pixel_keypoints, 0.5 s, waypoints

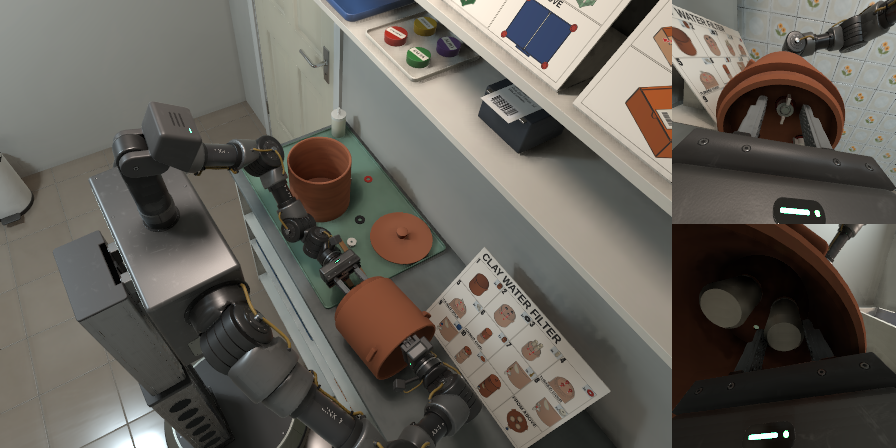R 139 261 1250, -58 -62 53, -19 -53 -83, 51. L 69 182 1315, 59 61 -53, -80 52 -30, 47. Base. Camera 1317, 1 -58 -81

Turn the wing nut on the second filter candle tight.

R585704500554657496552644503 L498556499519598486530602513 B500500500
